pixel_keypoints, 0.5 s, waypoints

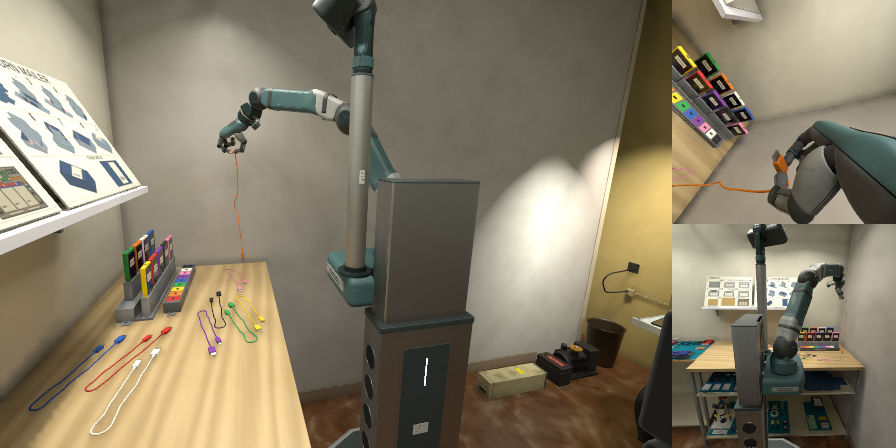R -389 -265 1244, -7 77 63, -100 -1 -9, 4, tips 18 34 106, 18 61 107, 6 45 63. Base. Camera 501, 3 -98 -20

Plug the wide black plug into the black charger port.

R394358503399402502396402503t501504498i501496498m500500500 B500500500
